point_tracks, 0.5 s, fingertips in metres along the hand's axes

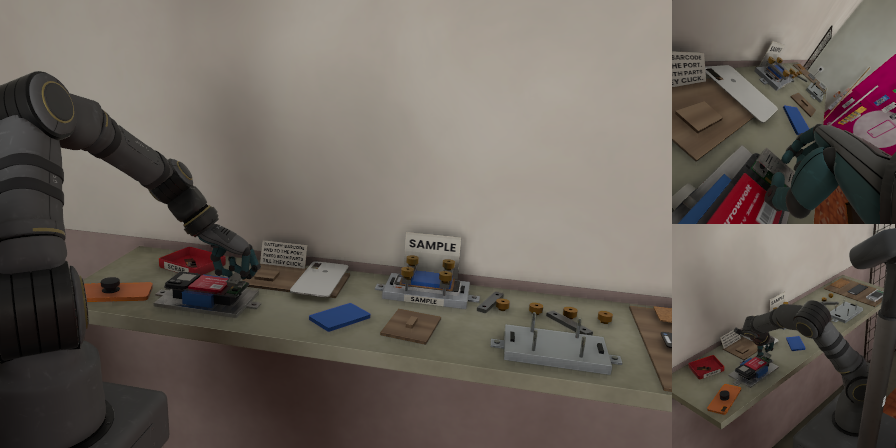R -183 103 1189, 1 91 41, 97 10 -24, 8, tips 14 25 90, 15 53 91, 6 37 55. Base. Camera 512, 2 -95 -30
0: (231.1, 219.3, 1.139)
1: (228.8, 277.8, 1.192)
2: (242.8, 279.7, 1.186)
3 thumb: (0.014, 0.025, 0.090)
4 index: (0.015, 0.053, 0.091)
5 middle: (0.006, 0.037, 0.055)
base: (0.000, 0.000, 0.000)

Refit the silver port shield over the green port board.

0: (229.9, 222.8, 1.143)
1: (229.0, 281.5, 1.195)
2: (241.6, 283.0, 1.189)
3 thumb: (0.014, 0.026, 0.089)
4 index: (0.015, 0.050, 0.090)
5 middle: (0.006, 0.037, 0.056)
